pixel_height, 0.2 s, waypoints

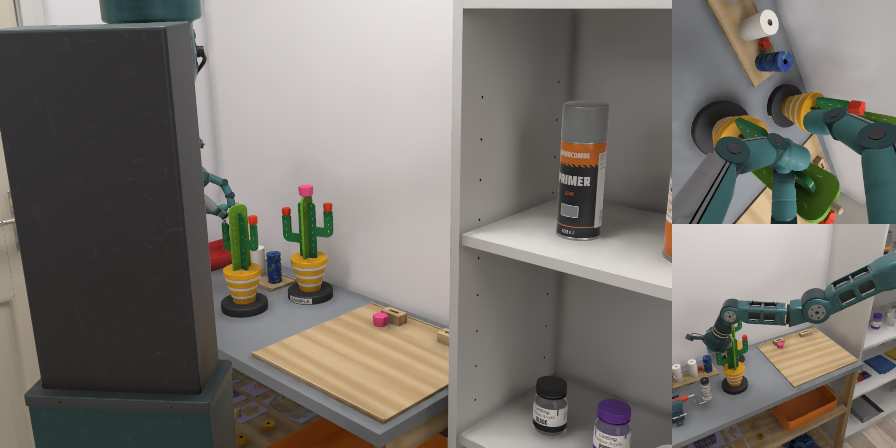R -278 504 1723, 57 74 36, 82 -49 -30, 15, tips 0 13 133, 24 14 152, -6 3 146. Base. Camera 724, -1 30 95, 100 3 0

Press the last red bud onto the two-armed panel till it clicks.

R223212220500500500498t500500499i500500500m501499499 B500500500
